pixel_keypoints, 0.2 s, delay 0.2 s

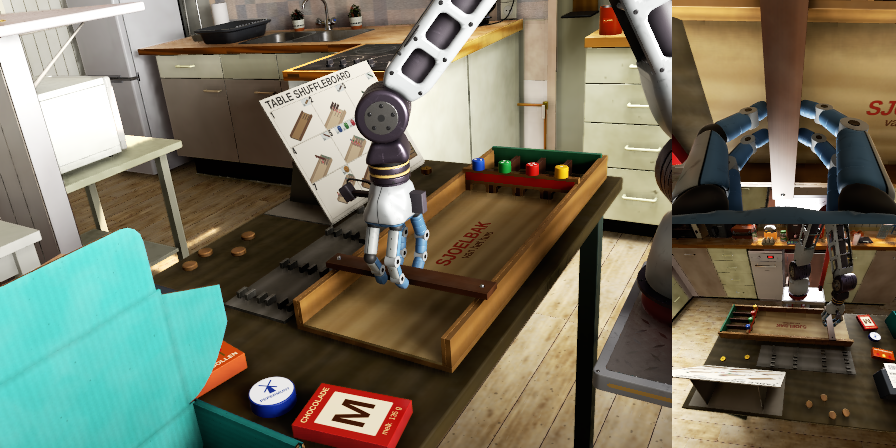R 98 72 1009, 13 92 38, 54 -39 75, 30, tips 18 -23 146, 18 23 146, -18 22 146, -18 -24 146. Base. Camera 543, -12 -91 -39

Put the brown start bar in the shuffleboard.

R555467503555584505569564501t500499500i500500500m500500500r500500500 B500500500
